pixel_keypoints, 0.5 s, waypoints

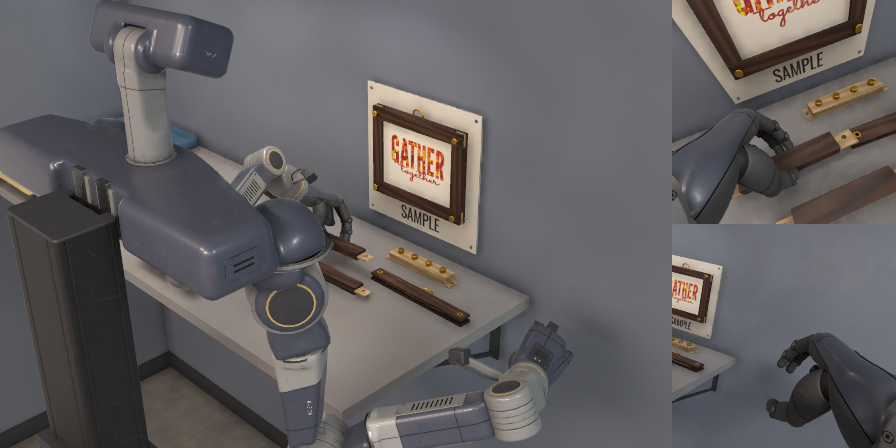R 306 210 1539, 6 27 96, 56 -81 19, 44, tips 15 17 124, 23 76 125, 6 77 125, -10 41 66, -22 39 59. L 3 34 2089, 29 94 19, -72 34 -60, 23, tips 15 -26 125, 24 -65 125, 6 -64 126, -10 -42 56, -22 -42 51. Base. Camera 1964, -3 -89 -46

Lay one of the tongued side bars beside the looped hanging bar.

R699678500677721499700667500t500500500i500500500m500500500r500500500l500500500 L493448460509529466515520465t501485496i499506498m500508497r500500500l500500500 B500500500
